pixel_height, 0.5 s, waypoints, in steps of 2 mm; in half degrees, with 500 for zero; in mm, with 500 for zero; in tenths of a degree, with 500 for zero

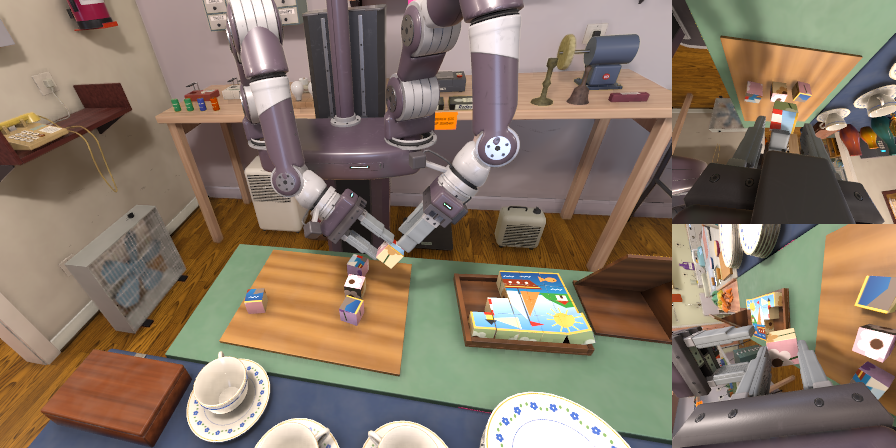R 50 446 523, 75 60 -28, -63 78 -3, 38. L 102 422 516, -62 78 -3, -20 -19 -96, 51. Base. Camera 1357, -5 59 80, 100 9 0

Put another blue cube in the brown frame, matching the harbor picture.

R379244456500500500463 L397244458500500502500 B500500500
